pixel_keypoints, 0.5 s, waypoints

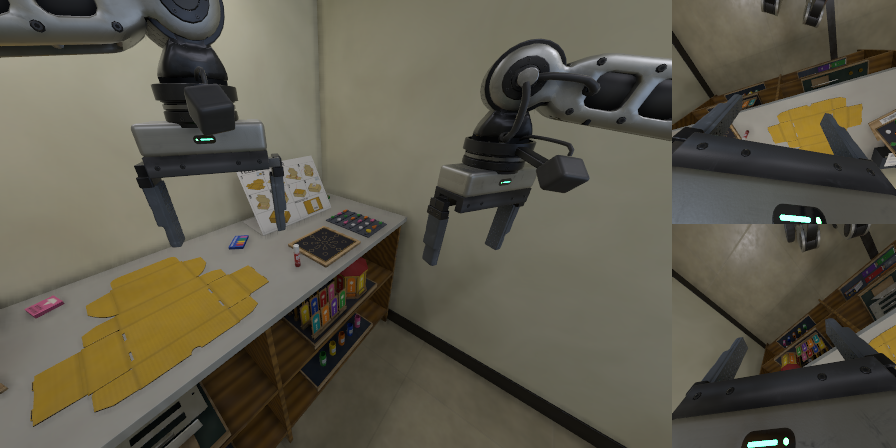R 190 34 332, 0 88 47, -95 15 -29, 110. L -132 4 282, 0 88 47, -95 15 -29, 110. Base. Camera 1281, 0 -89 -47

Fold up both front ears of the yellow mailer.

R651412503658522502590546502 L369347504336516503447492502 B643498480
